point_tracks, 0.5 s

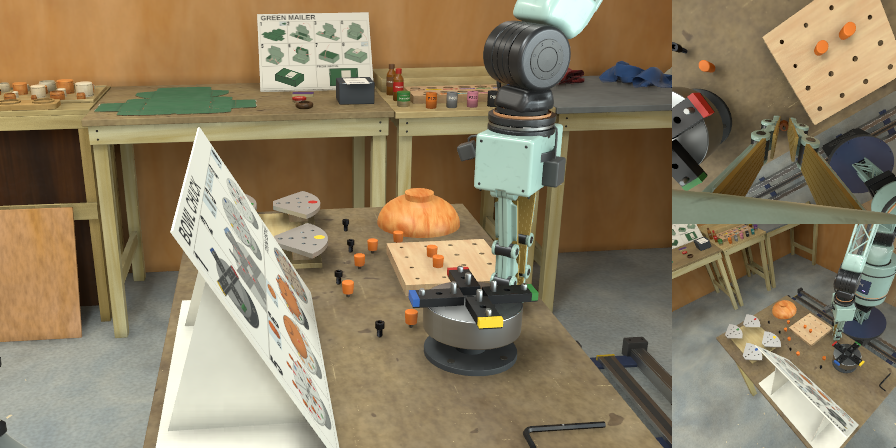R 254 96 1157, 1 94 34, 56 -29 78, 16. Base. Camera 507, -1 -94 -34
0: (514.1, 211.1, 1.116)
1: (503.7, 293.3, 1.143)
2: (513.4, 284.5, 1.171)
base: (0.000, 0.000, 0.000)

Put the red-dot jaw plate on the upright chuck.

0: (513.4, 205.6, 1.114)
1: (501.3, 289.7, 1.135)
2: (514.5, 277.8, 1.174)
